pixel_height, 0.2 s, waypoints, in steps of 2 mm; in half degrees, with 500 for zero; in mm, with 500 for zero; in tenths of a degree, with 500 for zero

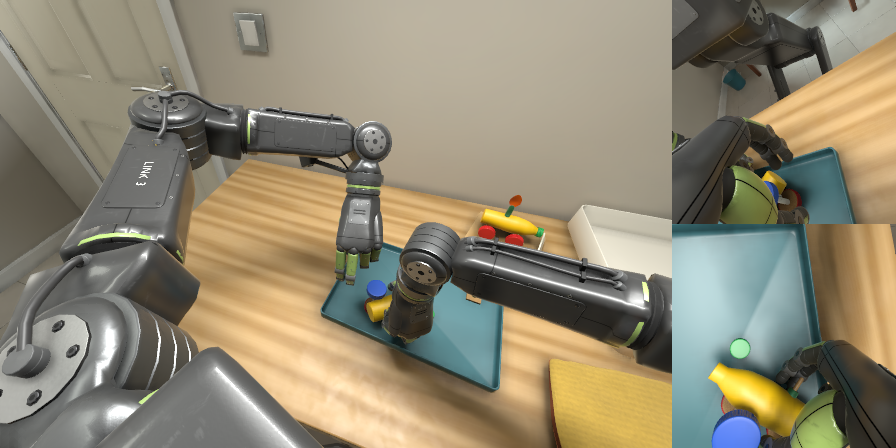R 121 500 288, -21 76 62, 23 65 -72, 53, tips 15 13 124, 24 81 125, 7 81 126, -10 40 66, -22 39 60. L 24 430 337, 0 100 1, 14 -1 99, 47, tips 15 -16 124, 24 -78 125, 6 -78 125, -10 -40 66, -22 -39 59. Base. Camera 1349, 0 70 72, 100 0 0

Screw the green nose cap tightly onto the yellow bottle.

R396304424500500500498t500502500i500498500m500498500r500500500l500500500 L347262459500500500497t500497500i500502500m500502500r500500499l500500500 B500500500
